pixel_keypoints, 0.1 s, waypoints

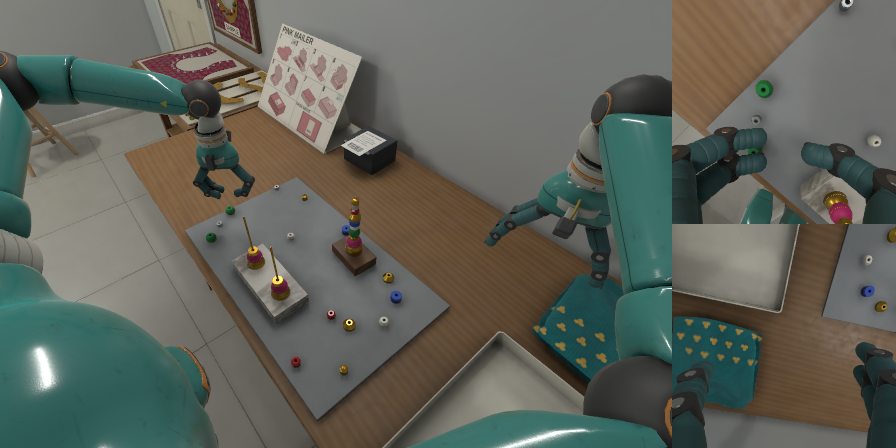R 314 47 536, 1 70 71, -80 -42 42, 126, tips 0 -75 146, 12 74 147, -12 74 147. L -252 -67 833, 1 71 70, 99 7 -9, 27, tips 0 23 130, 12 -22 131, -12 -22 131. Base. Camera 642, -2 -71 -71

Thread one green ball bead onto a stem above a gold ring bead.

R741454501758579498656515501 L378398562400459556381457556t500500500i500500500m500500500 B500499500
